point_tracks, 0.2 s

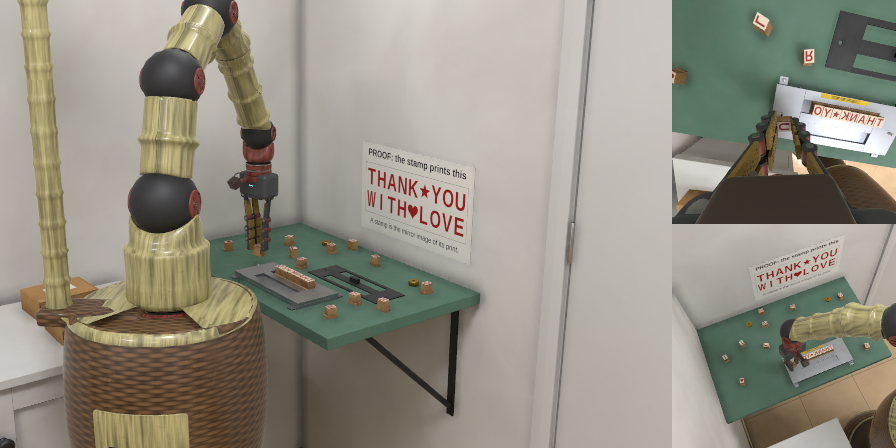R -192 45 2140, -1 96 27, 77 19 -61, 21. Camera 723, 1 -96 -28
0: (258.1, 194.6, 2.107)
1: (252.8, 239.3, 2.152)
2: (264.4, 242.5, 2.127)

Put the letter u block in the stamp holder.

0: (263.7, 195.1, 2.101)
1: (258.4, 241.1, 2.136)
2: (270.0, 241.9, 2.130)
